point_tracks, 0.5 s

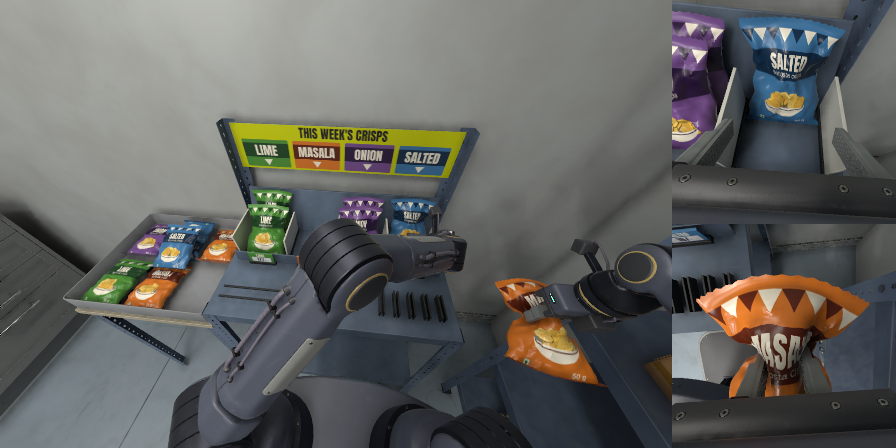R 429 194 466, 1 58 81, 99 7 -7, 32. L 262 47 709, 9 -7 99, 99 7 -8, 110. Base. Camera 1542, 0 -71 -70
0: (594.2, 298.0, 0.369)
1: (527.5, 314.6, 0.468)
2: (554.2, 317.2, 0.465)
10: (430.6, 244.1, 0.590)
11: (438.9, 239.5, 0.704)
12: (396.9, 236.2, 0.714)
base: (0.000, 0.000, 0.000)

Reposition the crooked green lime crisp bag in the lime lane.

0: (594.2, 297.8, 0.369)
1: (528.5, 314.6, 0.468)
2: (553.3, 317.0, 0.465)
10: (403.5, 234.9, 0.526)
11: (416.6, 242.0, 0.639)
12: (370.7, 238.5, 0.648)
